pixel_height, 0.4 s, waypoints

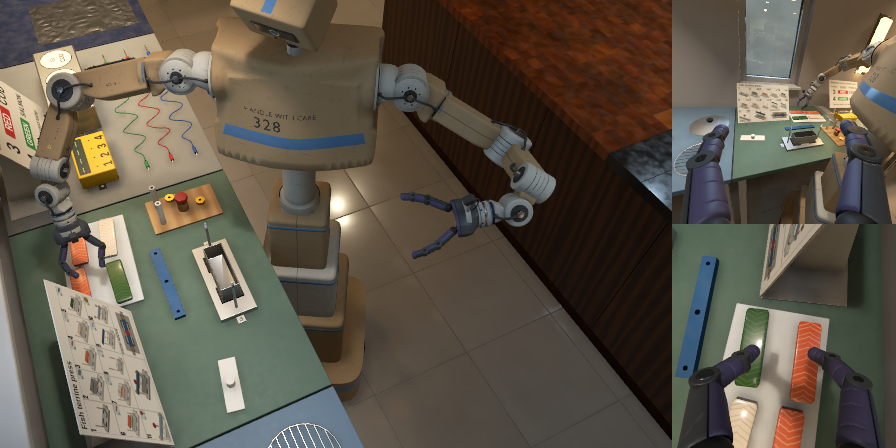R -649 1421 964, 25 87 -42, -87 1 -50, 56, tips 0 -37 146, 0 36 147. L 204 1079 864, -99 14 -10, -13 -19 97, 126, tips 0 75 146, 0 -74 147. Base. Camera 1528, 2 78 62, 100 -3 0

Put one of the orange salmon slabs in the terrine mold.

R073268053501512501499t500500500i500500500 L411224449 B500500500
